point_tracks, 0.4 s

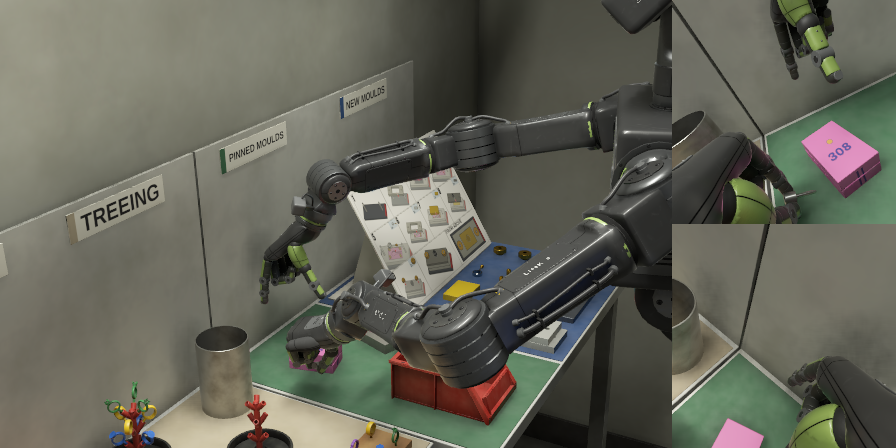R -80 131 1651, 17 98 11, -91 11 40, 70, tips 15 -11 123, 15 105 124, 7 44 74, -10 40 66, -22 39 60. L -35 243 1559, 1 79 61, 88 29 -38, 0, tips 15 -37 124, 16 -58 125, 7 -45 63, -10 -43 56, -22 -41 51. Base. Camera 847, -4 -93 -37
0: (279.5, 230.2, 1.638)
1: (313.3, 292.5, 1.633)
2: (269.2, 296.6, 1.669)
3: (0.015, -0.011, 0.123)
4: (0.015, 0.105, 0.124)
5: (0.007, 0.044, 0.074)
6: (-0.010, 0.040, 0.066)
7: (-0.022, 0.039, 0.060)
10: (313.1, 313.2, 1.486)
11: (319.8, 366.0, 1.555)
12: (309.7, 361.9, 1.563)
13: (0.015, -0.037, 0.124)
14: (0.016, -0.058, 0.125)
15: (0.007, -0.045, 0.063)
16: (-0.010, -0.043, 0.056)
17: (-0.022, -0.041, 0.051)
base: (0.000, 0.000, 0.000)

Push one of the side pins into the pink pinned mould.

0: (279.5, 230.1, 1.638)
1: (313.4, 292.3, 1.633)
2: (269.1, 296.4, 1.669)
5: (0.007, 0.043, 0.073)
7: (-0.021, 0.039, 0.059)
10: (296.2, 328.7, 1.489)
11: (313.0, 369.6, 1.574)
12: (302.2, 367.7, 1.580)
13: (0.016, -0.047, 0.121)
14: (0.018, -0.048, 0.122)
16: (-0.010, -0.044, 0.055)
17: (-0.021, -0.041, 0.051)
